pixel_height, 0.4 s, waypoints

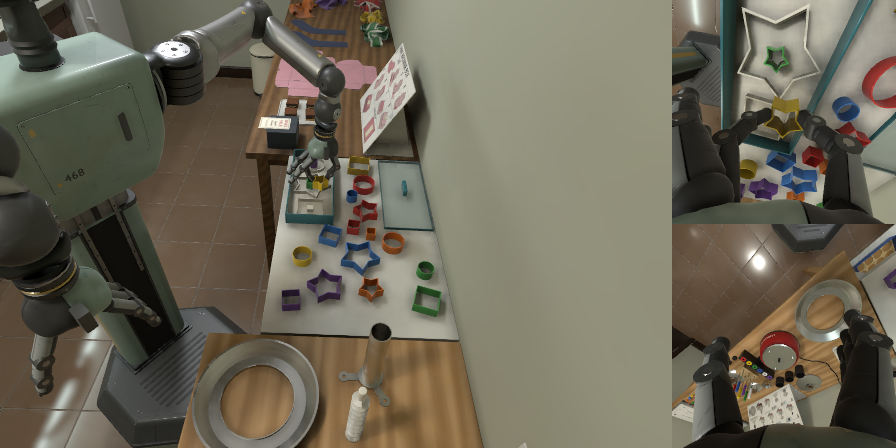R -310 540 288, 0 100 0, 62 0 79, 126, tips 0 -75 145, 23 74 147, 0 74 147, -23 74 147. L -12 801 1019, -7 100 -3, 98 8 20, 27, tips 0 24 145, 23 -94 136, 0 -21 147, -23 -94 136. Base. Camera 896, 3 70 71, 100 -5 0

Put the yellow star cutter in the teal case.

R097343356500500500500 L310167086500490500485t500496499i500500500m500506499r500500500 B500500500
